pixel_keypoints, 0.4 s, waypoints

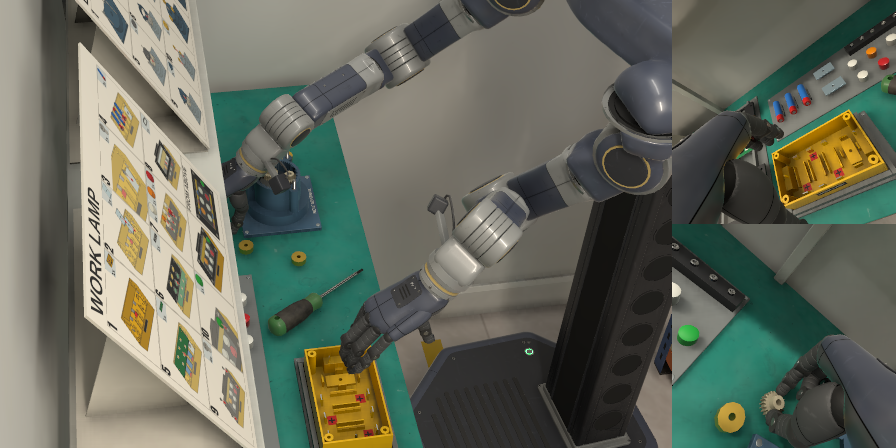R -192 9 1896, -3 71 71, -98 12 -16, 7, tips 15 30 124, 15 62 126, 6 43 74, -10 40 66, -21 39 59. L 72 167 1552, -3 71 70, 96 -17 21, 96, tips 15 12 123, 21 -106 124, 4 -106 125, -13 -107 122, -28 -104 102. Base. Camera 2146, 3 -71 -70

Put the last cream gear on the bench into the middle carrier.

R384421496393499496381501497t501509498i501491497m500500495r500500495l501501496 L557591500590666500511690500 B500500500
